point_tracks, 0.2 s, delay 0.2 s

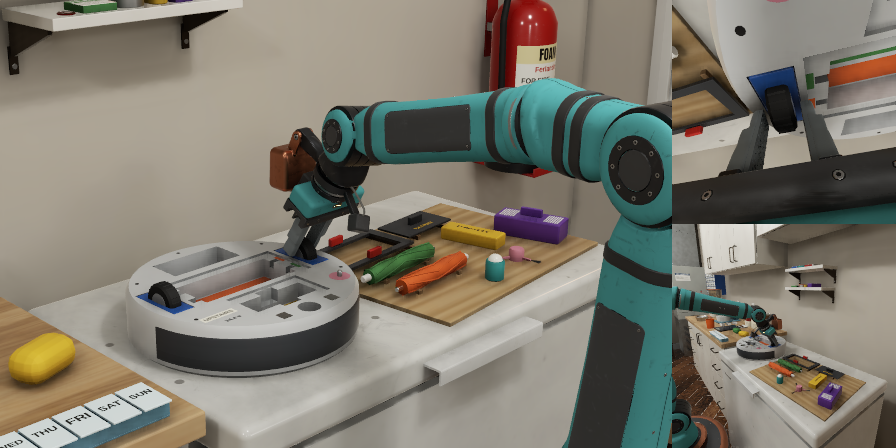R -52 29 1711, -37 69 63, -70 23 -67, 33. Camera 684, 1 -94 -33
0: (329.8, 186.8, 1.635)
1: (313.3, 238.0, 1.729)
2: (288.0, 246.5, 1.693)

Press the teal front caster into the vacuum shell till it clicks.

0: (357.8, 155.5, 1.628)
1: (342.9, 208.1, 1.724)
2: (314.9, 216.0, 1.687)
